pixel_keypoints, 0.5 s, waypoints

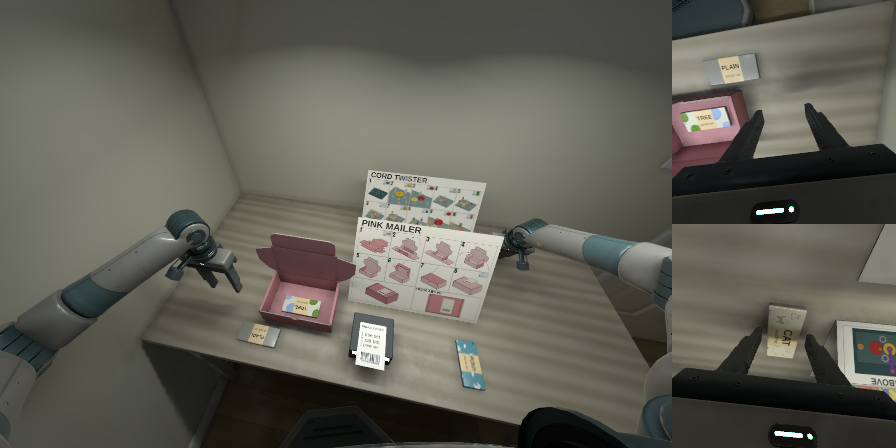R 591 112 950, 10 33 94, -97 -19 17, 73. L -335 186 748, 0 68 73, -98 -14 13, 70. Base. Camera 806, 0 -68 -73

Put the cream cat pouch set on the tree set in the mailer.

R665534512661548511637541511 L375556499377586500404593499 B500500500
